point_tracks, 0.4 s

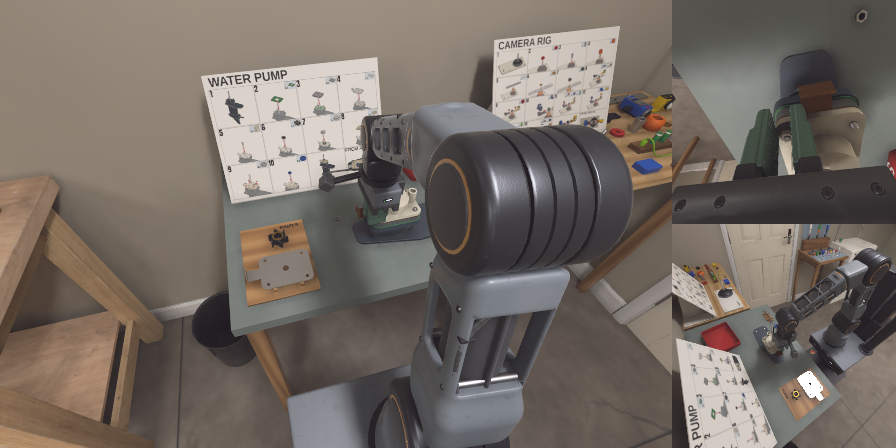R 81 -21 676, 0 66 75, -26 -73 64, 15. Base. Head -14 49. Camera 590, 0 -66 -75
0: (379.6, 167.9, 0.585)
1: (376.7, 218.9, 0.664)
2: (371.0, 207.1, 0.687)
base: (0.000, 0.000, 0.000)
head: (-0.249, 0.848)

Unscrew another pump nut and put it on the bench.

0: (379.4, 165.8, 0.590)
1: (372.9, 214.4, 0.673)
2: (373.6, 207.6, 0.686)
